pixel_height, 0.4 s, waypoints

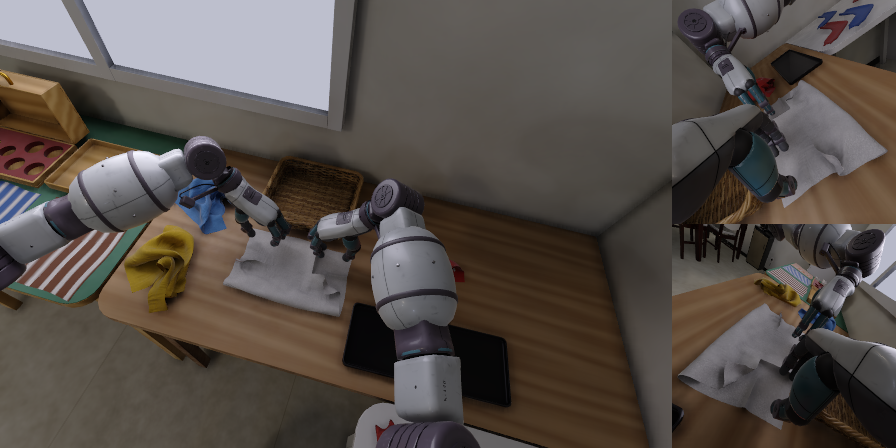R 45 737 430, 1 100 -1, -97 1 24, 45, tips 21 25 153, 30 91 155, 6 91 155. L -142 736 476, 0 100 0, -97 0 26, 45, tips 21 -25 153, 30 -91 155, 6 -91 155. Base. Camera 777, 6 81 58, 100 -7 0

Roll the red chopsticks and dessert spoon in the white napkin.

R332253022500500500501t500500500m500500500 L265237020500500500501t500500500i500500500m500500500
